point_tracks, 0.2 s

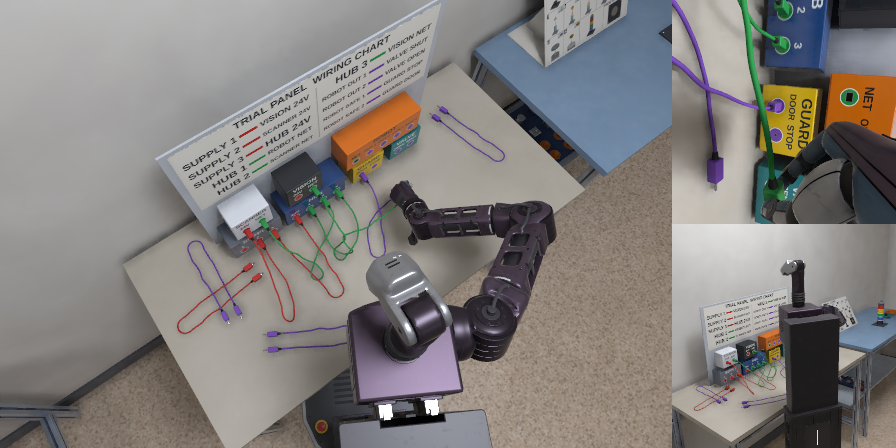R 207 -94 1362, 40 -32 86, -84 -50 21, 2, tips 13 30 104, 13 52 105, 5 38 53, -8 35 47, -18 35 43. Base. Camera 1322, -1 -38 -92
0: (394.0, 202.6, 1.259)
1: (409.2, 192.7, 1.359)
2: (402.7, 189.1, 1.364)
3: (0.013, 0.030, 0.104)
4: (0.013, 0.052, 0.105)
5: (0.005, 0.038, 0.053)
6: (-0.008, 0.035, 0.047)
7: (-0.018, 0.035, 0.043)
base: (0.000, 0.000, 0.000)

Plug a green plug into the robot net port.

0: (398.0, 201.4, 1.236)
1: (408.0, 188.5, 1.341)
2: (401.3, 186.1, 1.344)
3: (0.015, 0.041, 0.101)
4: (0.015, 0.040, 0.101)
7: (-0.018, 0.034, 0.043)
